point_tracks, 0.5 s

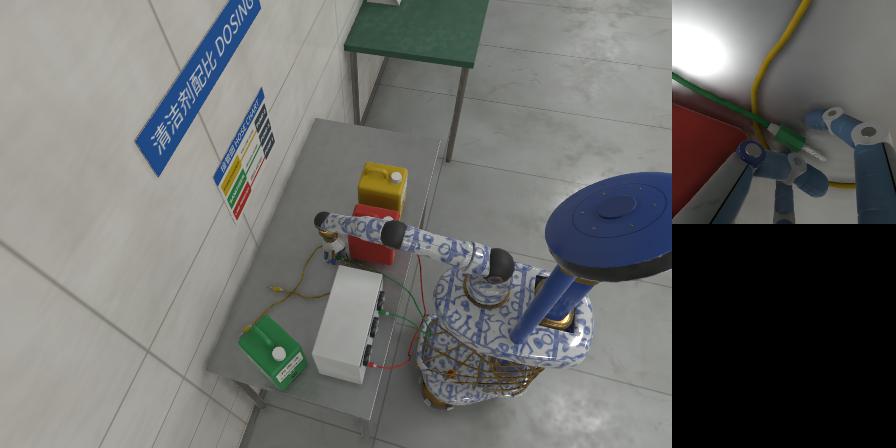R 16 136 1967, 24 58 78, -85 -26 46, 45, tips 0 28 103, 28 16 146, -28 16 147. Base. Camera 2559, -8 -52 -85
0: (331.8, 240.1, 1.873)
1: (345.9, 258.7, 1.952)
2: (332.2, 254.0, 1.982)
3: (0.000, 0.028, 0.103)
4: (0.028, 0.016, 0.146)
5: (-0.028, 0.016, 0.147)
base: (0.000, 0.000, 0.000)

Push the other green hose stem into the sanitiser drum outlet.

0: (331.8, 240.2, 1.873)
1: (344.3, 258.2, 1.955)
2: (333.8, 254.6, 1.978)
4: (0.017, 0.010, 0.150)
5: (-0.017, 0.010, 0.149)
